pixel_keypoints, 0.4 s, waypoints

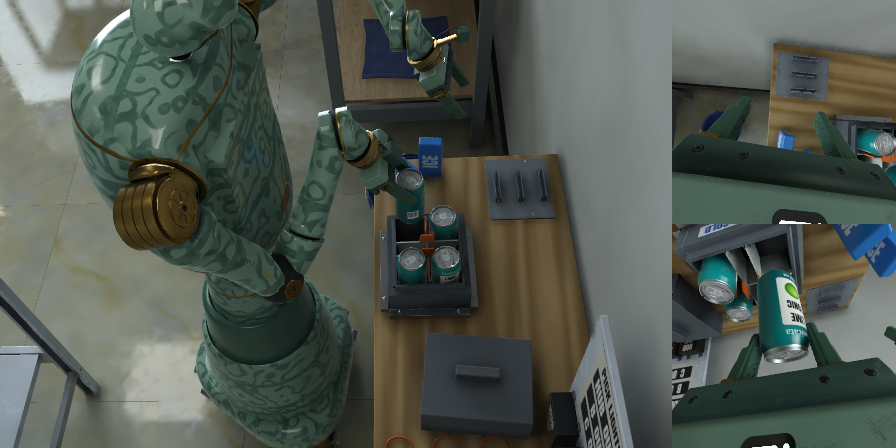R 141 -74 1447, 66 44 61, 2 -83 56, 57. L 264 -269 1584, 62 52 59, -16 82 -55, 84. Base. Camera 1397, -10 -56 -82

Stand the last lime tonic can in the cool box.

R535434542573496542572455537 L592255500 B500500500
